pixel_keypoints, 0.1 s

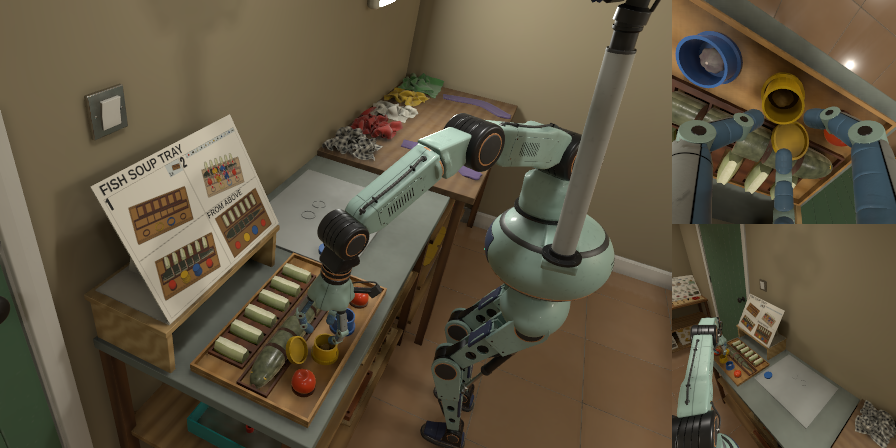R -25 223 1077, -15 81 56, -42 46 -78, 45, tips 0 -30 147, 27 15 147, -26 15 146. Base. Camera 885, 11 -82 -56

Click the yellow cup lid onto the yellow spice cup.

R496589497495636500481667495t500500500i500500500m500500500 B500500500
